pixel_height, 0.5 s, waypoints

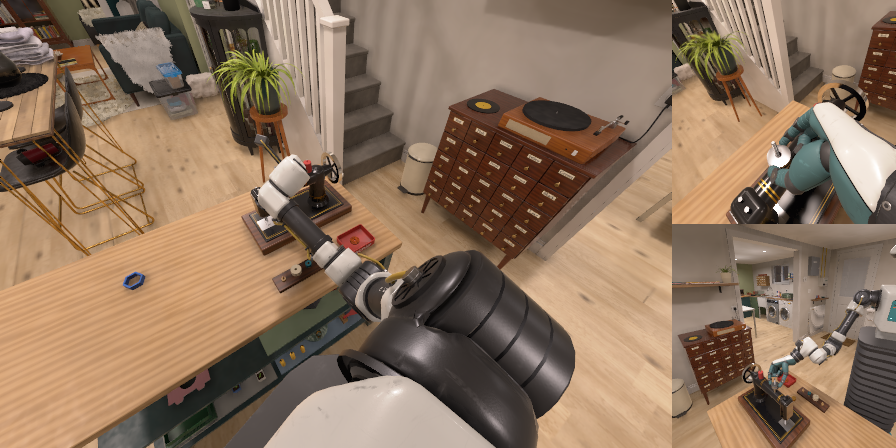R -177 506 642, -61 70 37, 52 0 85, 18, tips 15 22 124, 15 66 126, 7 43 69, -10 41 61, -22 40 55. Base. Head -49 49. Camera 731, 0 76 66, 100 0 0

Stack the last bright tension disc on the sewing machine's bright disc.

R278174222500500500485t500505500i501496499m500500500r500500500l500500500 B500500500
